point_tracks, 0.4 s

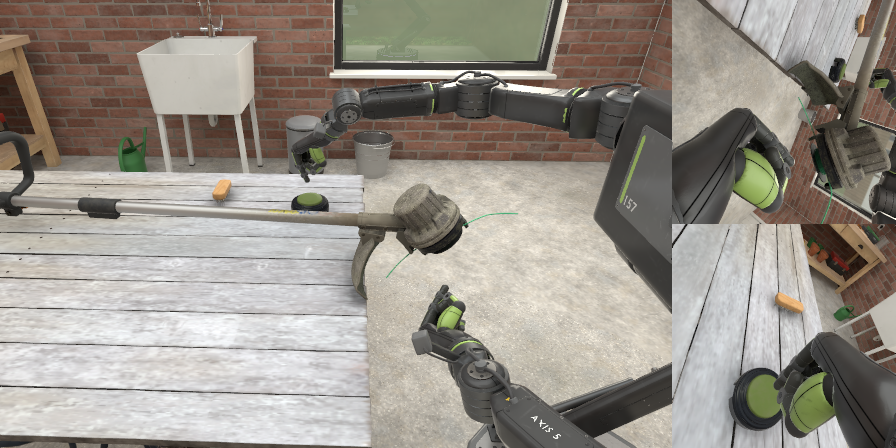R -72 -119 1170, 1 85 53, -90 -22 38, 0, tips 21 44 81, 17 48 124, 6 44 74, -10 40 66, -22 39 60. L 194 119 804, 29 -73 62, 48 -44 -75, 0, tips 21 -44 80, 17 -48 124, 6 -43 74, -10 -40 66, -22 -39 60. Camera 620, 0 -85 -52
0: (304.7, 132.5, 1.107)
1: (310.4, 177.6, 1.166)
2: (303.6, 176.2, 1.174)
3: (0.021, 0.044, 0.081)
4: (0.017, 0.048, 0.124)
5: (0.006, 0.044, 0.074)
6: (-0.010, 0.040, 0.066)
7: (-0.022, 0.039, 0.060)
10: (434.2, 351.8, 0.730)
11: (448.5, 288.4, 0.796)
12: (441.0, 292.2, 0.811)
13: (0.021, -0.044, 0.080)
14: (0.017, -0.048, 0.124)
15: (0.006, -0.043, 0.074)
16: (-0.010, -0.040, 0.066)
17: (-0.022, -0.039, 0.060)

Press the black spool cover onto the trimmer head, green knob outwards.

0: (304.6, 137.0, 1.113)
1: (309.9, 181.7, 1.173)
2: (303.2, 180.2, 1.180)
3: (0.021, 0.045, 0.081)
4: (0.017, 0.048, 0.125)
10: (407.3, 305.0, 0.668)
11: (430.7, 262.0, 0.760)
12: (421.2, 266.7, 0.772)
13: (0.022, -0.045, 0.080)
16: (-0.010, -0.040, 0.067)
